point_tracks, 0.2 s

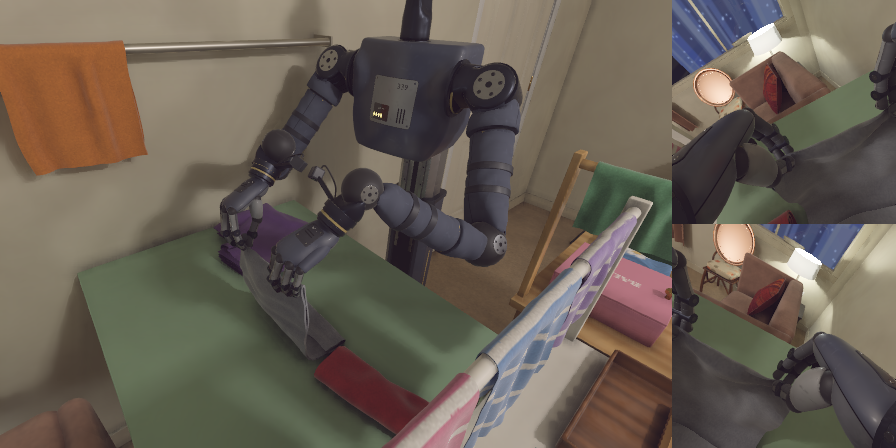R -194 39 750, 0 95 30, -75 20 -63, 0, tips 17 41 123, 22 56 125, 3 56 125, -12 50 121, -28 52 109. L -94 105 651, -27 78 57, 75 -20 63, 0, tips 15 -42 123, 20 -58 125, 5 -56 125, -13 -51 122, -28 -53 109. Base. Camera 1441, 3 -85 -53
0: (240.0, 186.3, 0.714)
1: (249.0, 240.3, 0.756)
2: (240.4, 242.5, 0.743)
3: (0.017, 0.041, 0.123)
4: (0.022, 0.056, 0.125)
5: (0.003, 0.056, 0.125)
6: (-0.012, 0.050, 0.121)
7: (-0.028, 0.052, 0.109)
10: (297.6, 229.6, 0.583)
11: (288.8, 277.6, 0.657)
12: (279.8, 280.9, 0.645)
13: (0.015, -0.042, 0.123)
14: (0.020, -0.058, 0.125)
15: (0.005, -0.056, 0.125)
16: (-0.013, -0.051, 0.122)
17: (-0.028, -0.053, 0.109)
base: (0.000, 0.000, 0.000)

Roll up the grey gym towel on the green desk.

0: (246.8, 181.4, 0.720)
1: (256.7, 234.9, 0.764)
2: (248.4, 237.2, 0.751)
3: (0.018, 0.065, 0.112)
4: (0.020, 0.040, 0.119)
5: (0.004, 0.048, 0.122)
6: (-0.012, 0.050, 0.122)
10: (304.7, 222.7, 0.589)
11: (296.7, 270.6, 0.664)
12: (287.9, 273.9, 0.652)
13: (0.019, -0.065, 0.112)
14: (0.020, -0.042, 0.119)
15: (0.004, -0.050, 0.122)
